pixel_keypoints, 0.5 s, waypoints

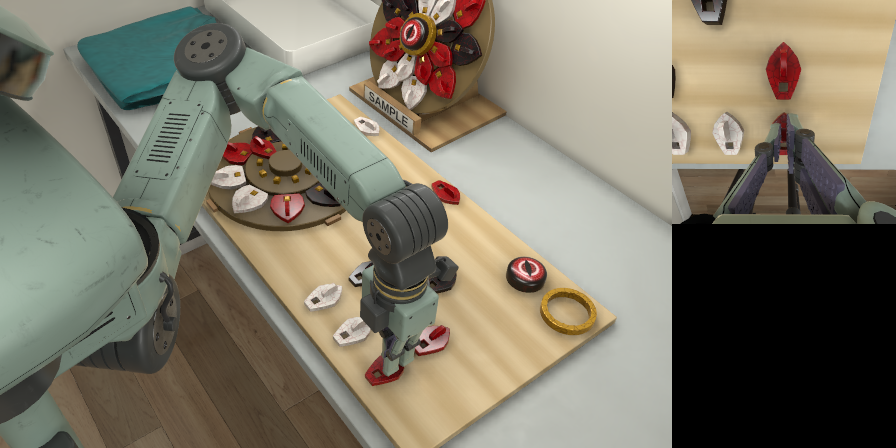R 77 173 878, 2 71 71, 57 58 -59, 6. Base. Camera 787, -2 -71 -71

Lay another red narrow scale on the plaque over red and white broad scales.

R536521501528606498540620503 B500500500
